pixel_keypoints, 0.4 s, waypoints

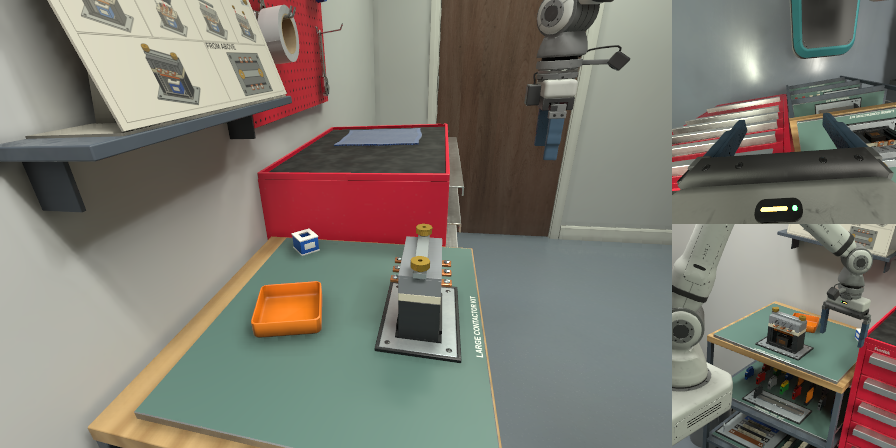R 403 -150 690, 7 91 40, -34 40 -85, 110. Base. Camera 1199, -7 -91 -40

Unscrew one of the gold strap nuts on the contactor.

R716283501 B567499514
